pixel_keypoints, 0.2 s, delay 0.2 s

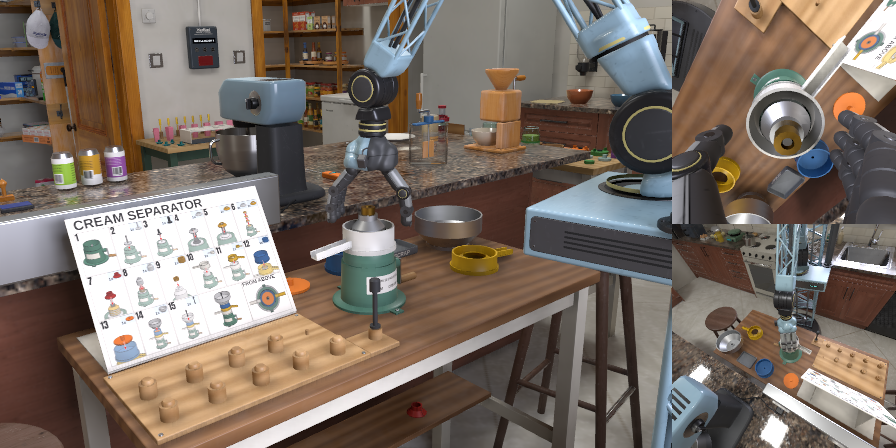R 77 -24 1425, -1 95 30, -95 -10 30, 139, tips 0 -82 176, 30 80 178, 0 80 178, -30 80 178. Base. Camera 573, -3 -96 -28

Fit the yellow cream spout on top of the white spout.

R561378526594459529528453520t500500500i500499500m500500500r500500500 B500500500
